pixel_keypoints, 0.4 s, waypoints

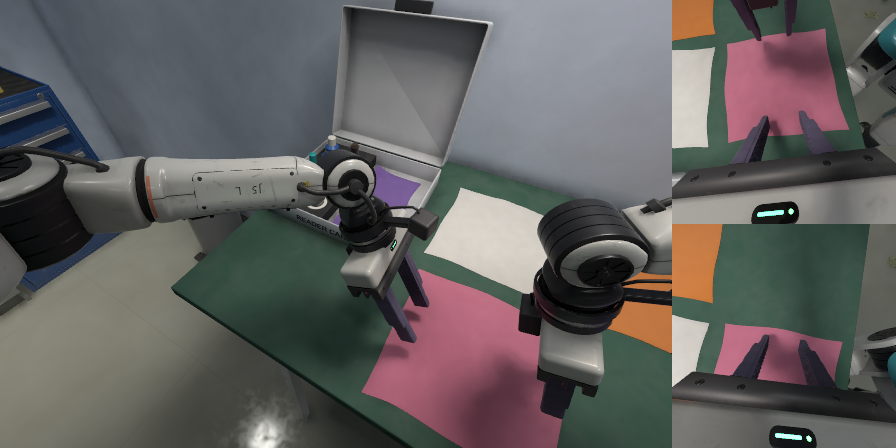R 296 216 402, 30 77 56, -49 63 -61, 55. L 123 146 469, 44 77 46, -48 63 -61, 55. Base. Head -5 46. Camera 482, 0 -70 -72

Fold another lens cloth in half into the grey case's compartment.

R715677553 L547572542 B500500500 E501500
